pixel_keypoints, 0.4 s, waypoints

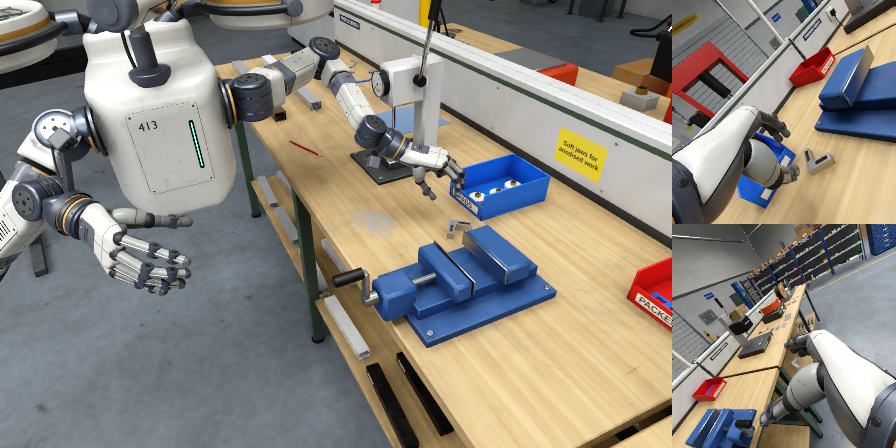R -211 24 647, 93 13 33, 23 47 -85, 96, tips 15 -12 123, 21 106 124, 4 106 125, -13 107 122, -28 104 102. L 252 -73 1090, 46 75 48, -84 20 50, 43, tips 15 -18 124, 23 -76 125, 7 -76 125, -10 -40 66, -21 -39 60. Camera 1605, -6 -81 -59

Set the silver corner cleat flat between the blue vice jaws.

R251509500 L601406493604471497623468509t501483498i500509499m500509499r500500498l500500498
